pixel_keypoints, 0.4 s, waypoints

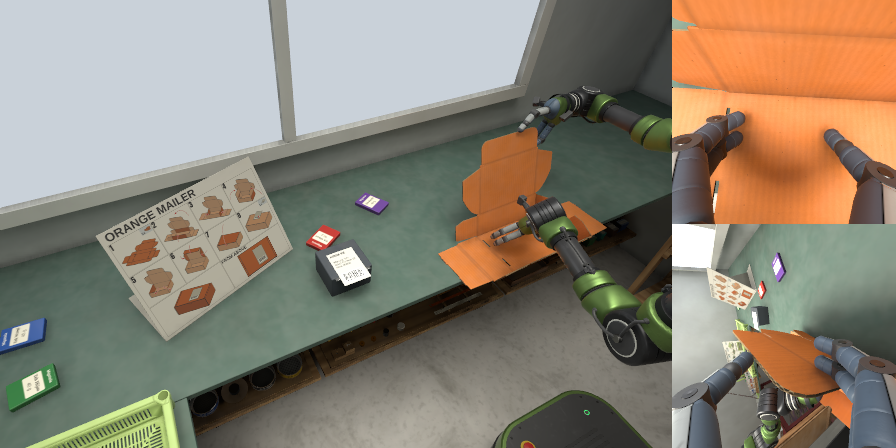R 559 -259 1199, -75 65 11, 48 42 77, 66, tips 0 -43 145, 12 41 147, -12 41 146. L 528 33 1229, -26 33 91, 90 -26 35, 87, tips 0 53 145, 12 -50 147, -12 -53 145. Base. Camera 1685, 0 -73 -68

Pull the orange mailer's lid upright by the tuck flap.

R717333489687370488694392477t500501500i500499499m500500500 L697501508681515506657528507t500498501i500500500m500504501 B500500500
